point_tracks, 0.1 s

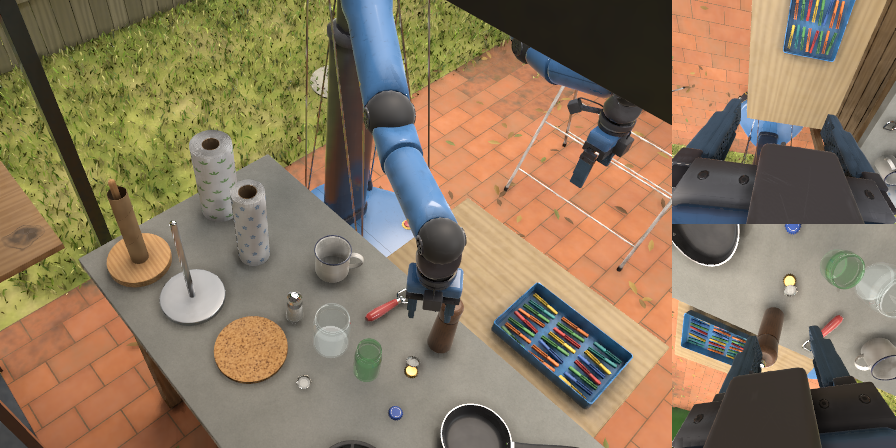R 178 166 1126, 4 62 78, -98 -11 14, 56. L 563 -120 1308, -4 64 77, -75 49 -45, 94. Base. Camera 1182, 4 -64 -77
0: (434.4, 275.4, 1.032)
1: (449.0, 313.0, 1.121)
2: (408.6, 307.6, 1.131)
10: (611.7, 126.9, 1.216)
11: (575.5, 180.3, 1.283)
12: (604.3, 157.1, 1.334)
base: (0.000, 0.000, 0.000)

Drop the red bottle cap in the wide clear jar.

0: (434.2, 276.4, 1.034)
1: (448.8, 313.8, 1.122)
2: (408.5, 308.5, 1.133)
10: (611.2, 128.3, 1.219)
11: (575.0, 181.5, 1.285)
12: (603.8, 158.3, 1.336)
